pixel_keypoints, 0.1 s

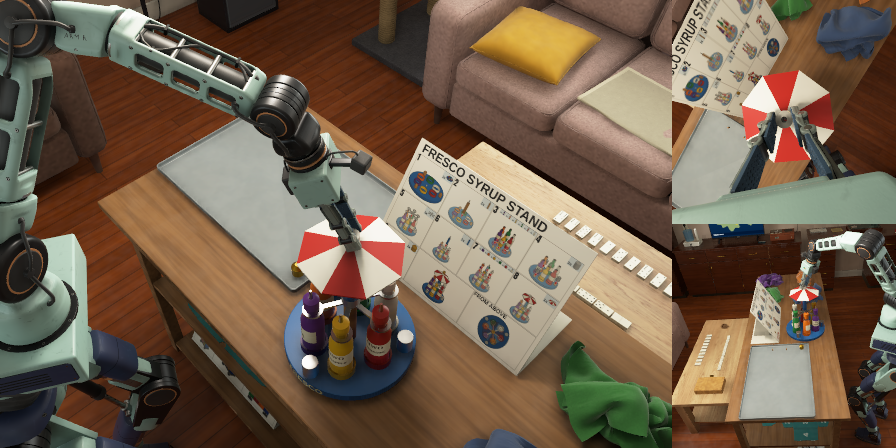R 24 14 1089, 36 62 70, -4 76 -65, 26. Base. Camera 1184, -1 -65 -76

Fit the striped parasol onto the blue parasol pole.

R487443504514507496513521511
